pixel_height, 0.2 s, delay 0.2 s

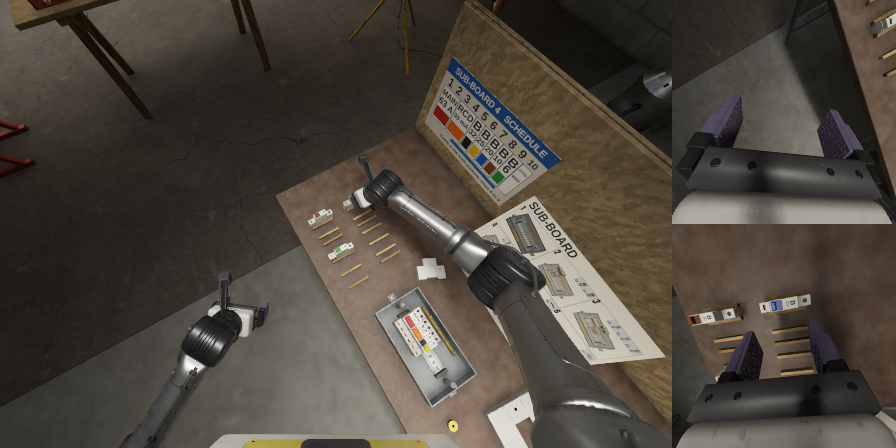R 88 756 386, -20 92 34, 87 0 50, 60. L -233 716 48, 6 90 42, 99 0 -13, 94. Base. Head 0 69. Camera 891, 0 93 36, 100 0 0

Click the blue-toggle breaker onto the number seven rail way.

R359191116501500500500 L245306174500500500500 B500500500
